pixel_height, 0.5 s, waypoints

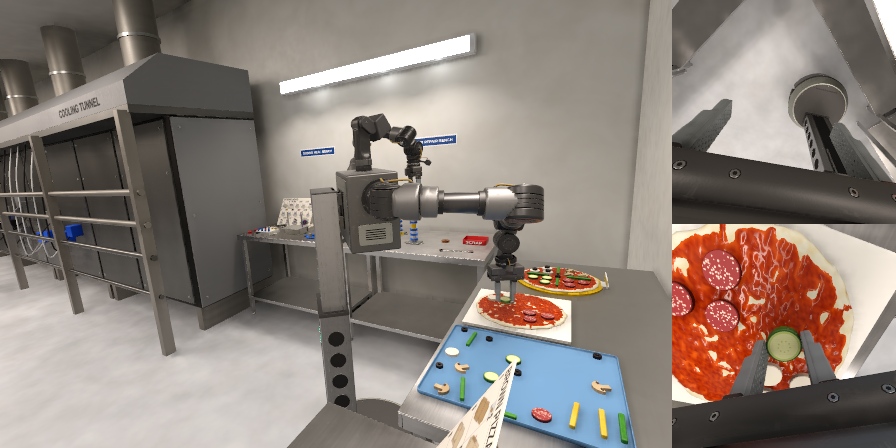R 561 552 1158, 0 100 0, -100 0 7, 37. L 387 212 1763, 0 100 0, 10 0 -100, 110. Base. Camera 624, -2 20 98, 100 8 0

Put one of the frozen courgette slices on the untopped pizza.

R504304042500500500498 L414189411 B500500500
